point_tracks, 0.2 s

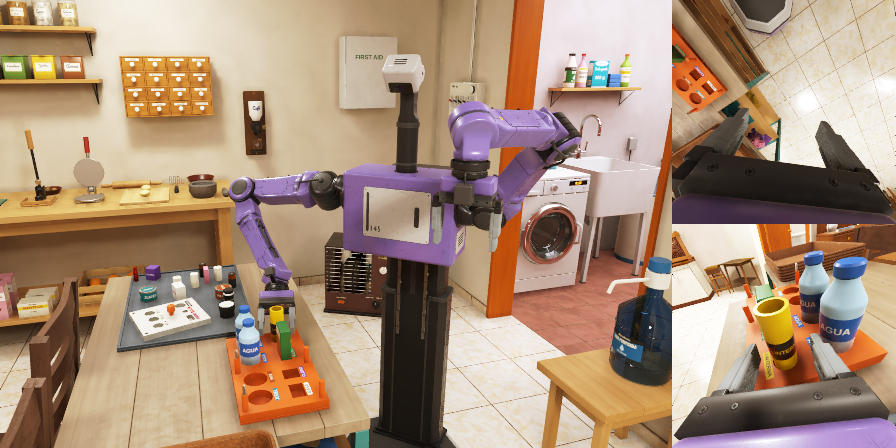R -156 274 1336, 9 58 -81, -100 3 -9, 70. L 243 30 961, 0 96 29, 90 12 -42, 94. Base. Camera 1534, 0 -96 -29
0: (275.8, 295.8, 1.433)
1: (292.9, 326.7, 1.340)
2: (258.4, 328.3, 1.331)
10: (468.2, 176.5, 0.926)
11: (494.7, 243.3, 0.937)
12: (434.0, 235.1, 0.985)
base: (0.000, 0.000, 0.000)

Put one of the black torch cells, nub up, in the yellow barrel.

0: (275.6, 289.2, 1.425)
1: (292.5, 325.3, 1.346)
2: (258.2, 326.7, 1.339)
10: (468.3, 176.5, 0.926)
11: (494.9, 243.3, 0.937)
12: (434.1, 235.1, 0.985)
